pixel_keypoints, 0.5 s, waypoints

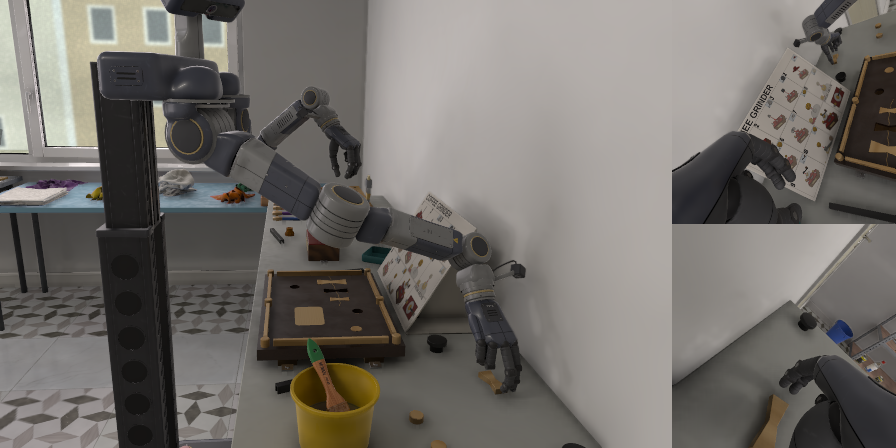R 307 285 979, -2 96 27, 25 27 -93, 76, tips 15 1 124, 24 92 126, 6 92 125, -10 40 67, -21 39 60. L 21 -148 1475, -2 97 26, -82 -16 54, 21, tips 15 -29 124, 24 -65 126, 7 -65 126, -10 -40 66, -21 -39 60. Base. Camera 555, 2 -96 -26

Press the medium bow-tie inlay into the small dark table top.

R661647505645714497667748513t500508501i500492500m500490500r500500500l500500500 L507361500501422498511424502t500500500i499501500m500500500r500500500l500500500 B500500500
